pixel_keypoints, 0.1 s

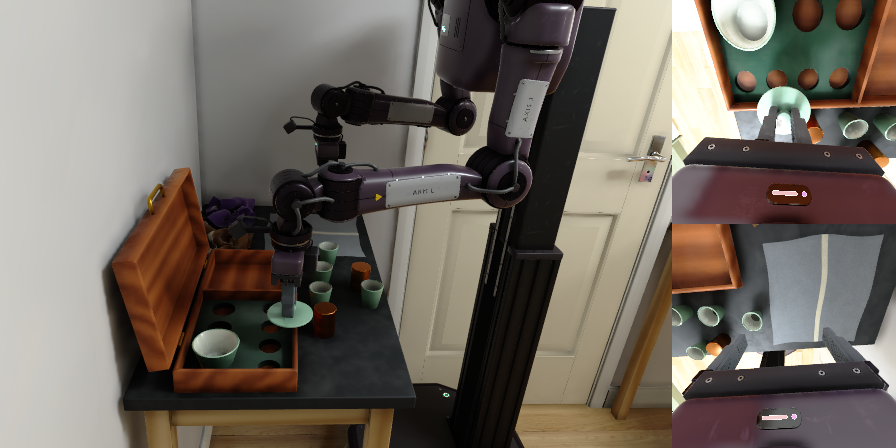R -28 -88 1234, -6 91 41, -8 -42 90, 110. L -82 142 890, -6 91 42, 5 -42 91, 19. Base. Camera 600, 6 -91 -41

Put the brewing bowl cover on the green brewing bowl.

R490372500 L436532485437617483433634488 B500500500
